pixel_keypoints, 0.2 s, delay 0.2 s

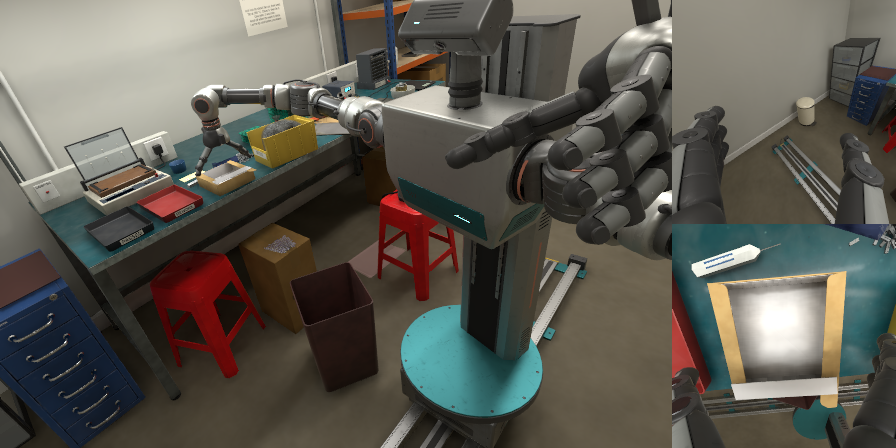R -413 -215 1392, 9 81 58, 71 -47 53, 126, tips 0 -100 128, 23 99 131, 0 99 131, -23 98 131. L 123 -41 265, -86 52 4, -13 -28 95, 126, tips 0 76 145, 23 -74 147, 0 -74 147, -23 -74 147. Base. Camera 1318, -15 -84 -53

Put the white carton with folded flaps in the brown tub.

R382381513373437513406414513t500516512i500486508m500486509r500486509 L825276500
